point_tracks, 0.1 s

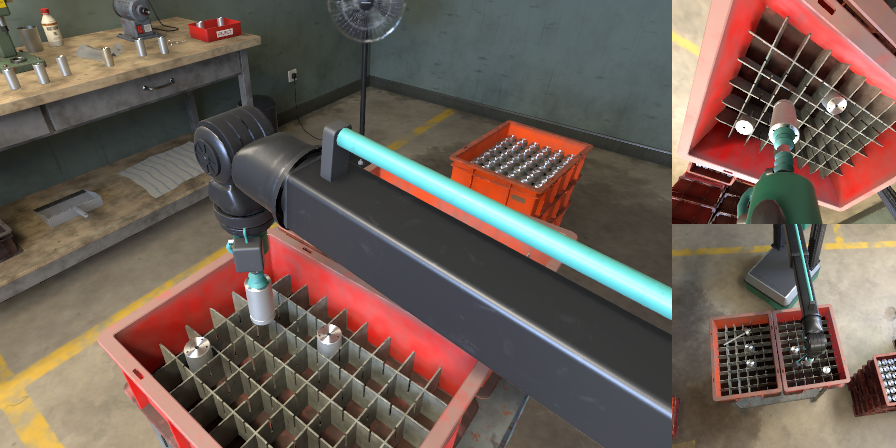R -101 74 557, 0 80 60, 100 -5 7, 0. Camera 554, 0 -80 -60
0: (244.8, 203.7, 0.485)
1: (248.7, 281.5, 0.556)
2: (264.4, 280.5, 0.558)

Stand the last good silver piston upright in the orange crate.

0: (253.9, 179.2, 0.481)
1: (256.5, 260.8, 0.552)
2: (272.3, 259.8, 0.554)
